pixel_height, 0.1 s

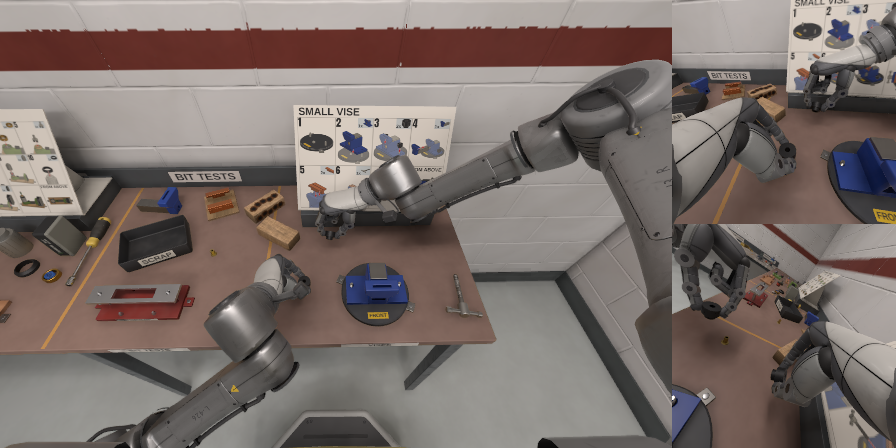R -15 571 451, -20 98 -6, -97 -20 12, 11, tips 15 31 134, 16 68 135, 7 48 68, -11 47 60. L -74 557 301, 47 85 24, 43 1 -90, 11, tips 15 -31 134, 17 -69 136, 7 -49 68, -11 -46 60. Base. Camera 661, 0 76 65, 100 0 0

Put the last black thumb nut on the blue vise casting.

R336233100504483509489t501516496i503484495m500500500r500500500 L302281104500500500489t501484495i502516495m500500500r500500500
